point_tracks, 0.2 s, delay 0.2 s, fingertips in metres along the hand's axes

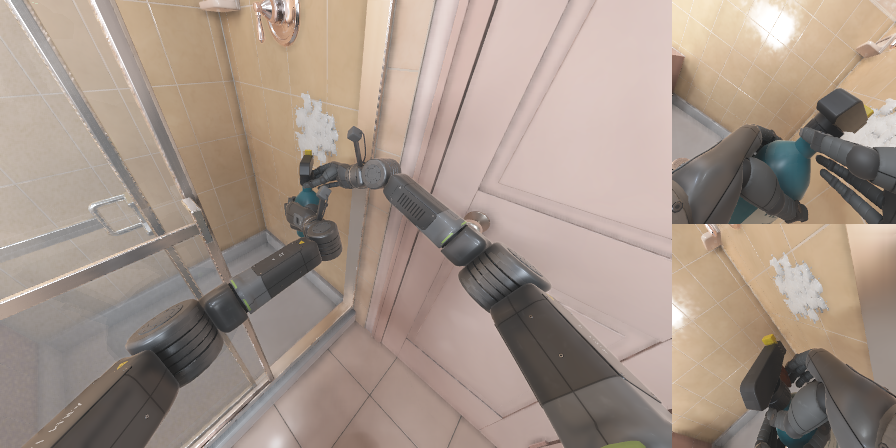R -77 -121 641, -92 32 24, 3 -54 84, 48, tips 17 20 124, 19 86 125, 4 81 125, -13 81 122, -27 81 110. L -84 -66 689, 21 -36 91, 97 17 -15, 75, tips 15 5 125, 21 -85 125, 4 -85 126, -13 -88 122, -28 -87 109. Base. Head -9 29. Camera 487, 3 -78 -63
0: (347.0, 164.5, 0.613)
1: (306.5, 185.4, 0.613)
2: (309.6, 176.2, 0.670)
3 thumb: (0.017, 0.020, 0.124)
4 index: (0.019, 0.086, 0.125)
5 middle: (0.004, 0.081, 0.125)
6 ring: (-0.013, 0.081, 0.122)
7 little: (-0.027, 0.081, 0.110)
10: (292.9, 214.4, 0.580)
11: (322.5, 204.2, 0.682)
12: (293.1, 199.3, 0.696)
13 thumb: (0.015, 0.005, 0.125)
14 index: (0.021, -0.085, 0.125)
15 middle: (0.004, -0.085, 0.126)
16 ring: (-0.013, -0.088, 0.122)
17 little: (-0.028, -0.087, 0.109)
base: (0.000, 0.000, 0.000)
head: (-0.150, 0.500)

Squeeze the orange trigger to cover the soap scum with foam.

0: (347.5, 163.9, 0.610)
1: (307.0, 184.0, 0.615)
2: (309.6, 176.2, 0.663)
3 thumb: (0.016, 0.025, 0.123)
4 index: (0.020, 0.082, 0.125)
5 middle: (0.004, 0.080, 0.125)
6 ring: (-0.013, 0.080, 0.122)
7 little: (-0.027, 0.081, 0.109)
10: (293.0, 215.4, 0.576)
11: (320.3, 204.6, 0.679)
12: (295.5, 200.4, 0.691)
13 thumb: (0.013, -0.033, 0.126)
14 index: (0.020, -0.061, 0.122)
15 middle: (0.005, -0.071, 0.123)
16 ring: (-0.012, -0.083, 0.122)
17 little: (-0.025, -0.081, 0.110)
head: (-0.151, 0.500)
